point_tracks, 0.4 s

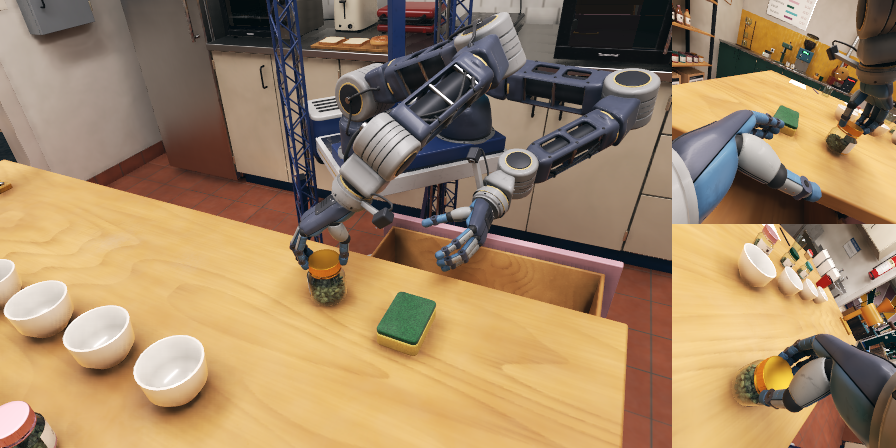R -20 59 766, 8 82 56, -100 6 6, 46, tips 11 10 104, 17 68 105, 3 69 106, -11 63 102. L 171 27 826, -91 38 16, -9 -56 82, 81, tips 13 10 103, 18 -89 104, 4 -90 105, -10 -90 102. Camera 1456, -7 -83 -56
0: (315.4, 196.3, 0.699)
1: (343.1, 258.5, 0.764)
2: (302.7, 260.6, 0.768)
3: (0.011, 0.010, 0.104)
4: (0.017, 0.068, 0.105)
5: (0.003, 0.069, 0.106)
6: (-0.011, 0.063, 0.102)
10: (499.4, 212.3, 0.806)
11: (425.9, 222.2, 0.867)
12: (440.7, 256.2, 0.784)
13: (0.013, 0.010, 0.103)
14: (0.018, -0.089, 0.104)
15: (0.004, -0.090, 0.105)
16: (-0.010, -0.090, 0.102)

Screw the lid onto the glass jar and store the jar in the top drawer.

0: (315.6, 192.1, 0.695)
1: (334.4, 249.2, 0.775)
2: (310.3, 263.1, 0.750)
3: (0.014, 0.049, 0.092)
4: (0.017, 0.045, 0.099)
5: (0.004, 0.056, 0.103)
6: (-0.010, 0.058, 0.101)
10: (534.3, 192.1, 0.857)
11: (462.9, 207.1, 0.913)
12: (484.7, 237.1, 0.831)
13: (0.012, 0.011, 0.103)
16: (-0.010, -0.090, 0.103)
